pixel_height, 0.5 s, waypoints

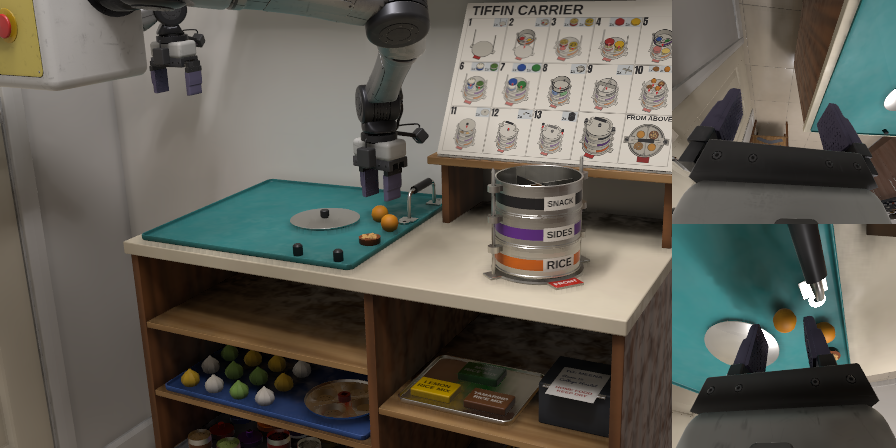R 62 468 1715, 0 100 0, 70 0 -71, 46. L -371 293 2042, 0 100 0, 80 0 -60, 94. Base. Camera 532, -2 29 96, 100 5 0

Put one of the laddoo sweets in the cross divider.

R381208028 L176087238 B500500500
